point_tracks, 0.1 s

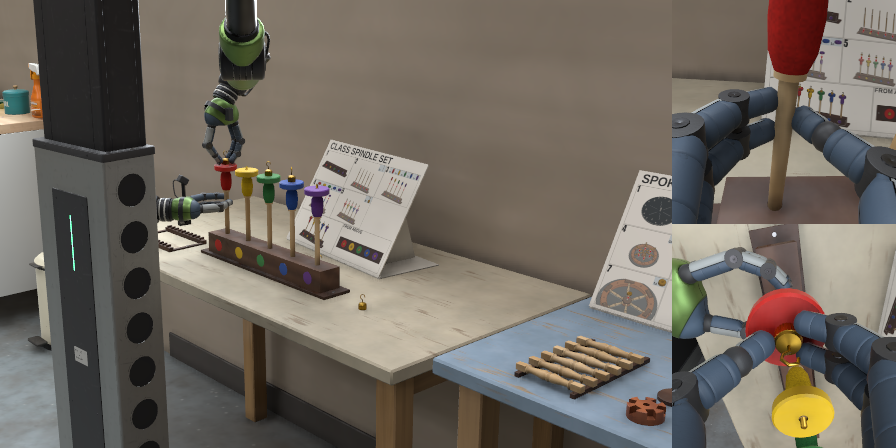R -284 -168 2441, 3 96 29, 79 -20 58, 12, tips 0 -15 144, 12 15 146, -12 15 146. L -287 -57 2470, 81 -16 57, 59 21 -78, 7, tips 0 13 145, 12 -11 146, -12 -11 147. Base. Camera 740, 0 -96 -26
0: (220.3, 110.1, 2.406)
1: (217.8, 157.9, 2.432)
2: (228.8, 155.9, 2.450)
3: (0.000, -0.015, 0.144)
4: (0.012, 0.015, 0.146)
5: (-0.012, 0.015, 0.146)
10: (181.8, 207.8, 2.402)
11: (226.3, 201.9, 2.460)
12: (221.1, 199.9, 2.481)
13: (0.000, 0.013, 0.145)
14: (0.012, -0.011, 0.146)
15: (-0.012, -0.011, 0.147)
base: (0.000, 0.000, 0.000)

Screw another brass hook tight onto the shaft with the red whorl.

0: (220.5, 109.8, 2.406)
1: (218.0, 157.9, 2.427)
2: (228.1, 155.4, 2.453)
3: (0.000, -0.017, 0.145)
4: (0.012, 0.017, 0.146)
5: (-0.012, 0.016, 0.146)
10: (180.6, 207.2, 2.408)
11: (225.4, 201.6, 2.463)
12: (221.9, 200.1, 2.479)
13: (0.000, 0.002, 0.140)
14: (0.012, -0.002, 0.142)
15: (-0.012, 0.000, 0.142)
